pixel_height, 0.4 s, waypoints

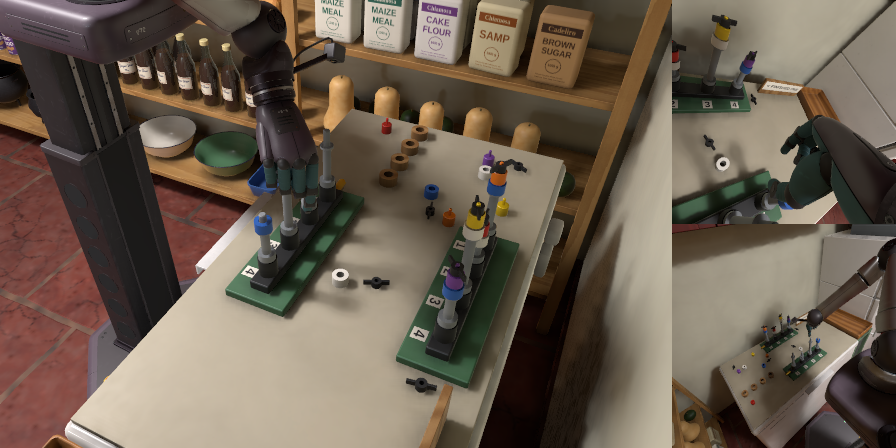R -51 535 678, 1 100 -2, 34 -3 -94, 23, tips 15 21 124, 15 73 126, 6 43 74, -10 40 65, -21 39 59. Base. Camera 739, 0 66 75, 100 0 0

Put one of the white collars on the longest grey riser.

R340256070499531500501t500500500i500500500m500500500r500500500l500500500 B500500500
